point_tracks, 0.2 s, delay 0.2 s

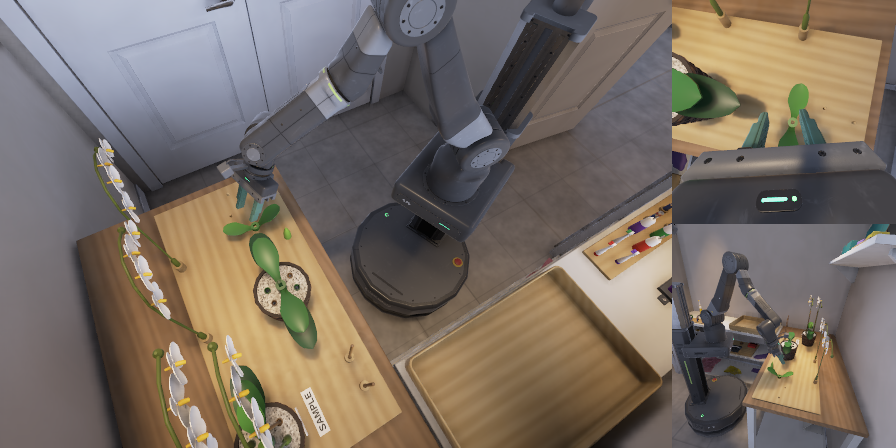R -227 -35 834, -36 71 61, -72 -63 31, 44. Base. Camera 874, 2 -45 -89
0: (255.9, 171.5, 0.761)
1: (254.1, 217.0, 0.824)
2: (238.4, 201.7, 0.844)
base: (0.000, 0.000, 0.000)

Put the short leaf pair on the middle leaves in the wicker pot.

0: (260.5, 185.4, 0.812)
1: (254.4, 224.8, 0.880)
2: (244.4, 207.3, 0.904)
